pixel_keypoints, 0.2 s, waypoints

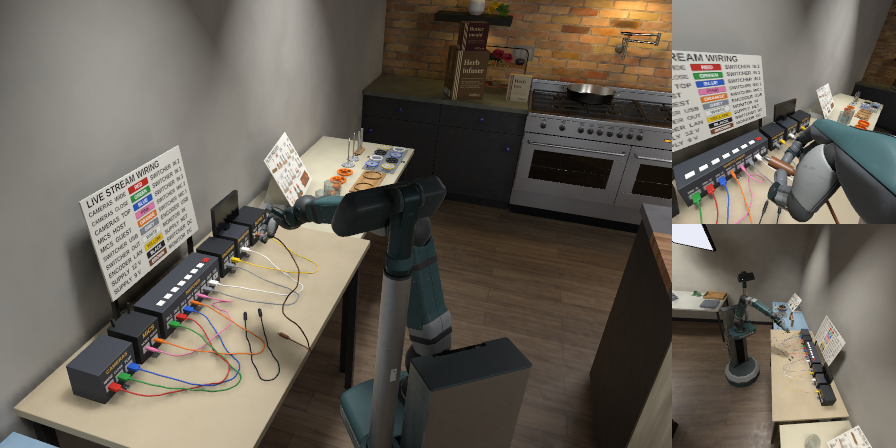R -228 45 1643, -61 72 33, -11 -49 87, 1, tips 18 34 106, 18 57 108, 6 45 63. Base. Camera 2043, 3 -88 -48

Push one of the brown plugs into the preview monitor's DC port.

R447451488424498490424494485t500507497i501493496m500499501 B499500500
